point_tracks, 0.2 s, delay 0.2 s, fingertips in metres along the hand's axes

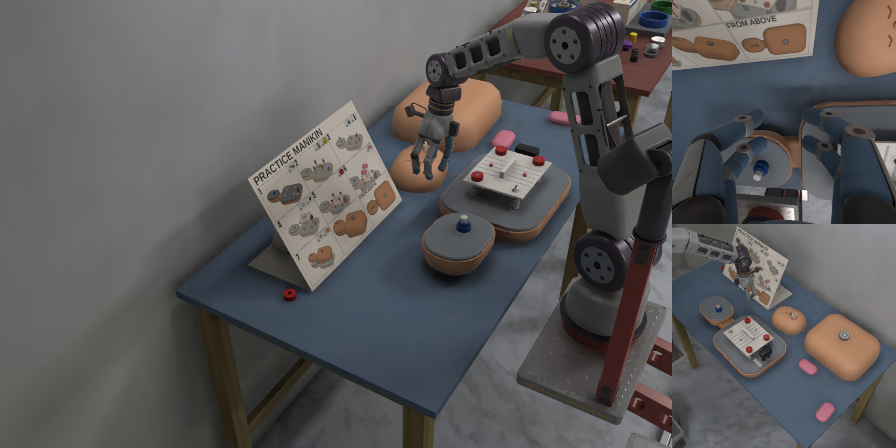R 227 -138 1740, -9 83 55, 59 -39 70, 42, tips 18 -29 146, 18 29 147, -18 29 147, -18 -29 147. Base. Camera 1108, -5 -80 -60
0: (436.9, 121.4, 1.674)
1: (422.0, 170.6, 1.718)
2: (434.8, 162.0, 1.761)
3 thumb: (0.018, -0.029, 0.146)
4 index: (0.018, 0.029, 0.147)
5 middle: (-0.018, 0.029, 0.147)
6 ring: (-0.018, -0.029, 0.147)
base: (0.000, 0.000, 0.000)

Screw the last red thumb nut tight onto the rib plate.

0: (421.6, 127.2, 1.649)
1: (413.7, 178.9, 1.688)
2: (413.7, 166.5, 1.740)
6 ring: (-0.018, -0.029, 0.146)
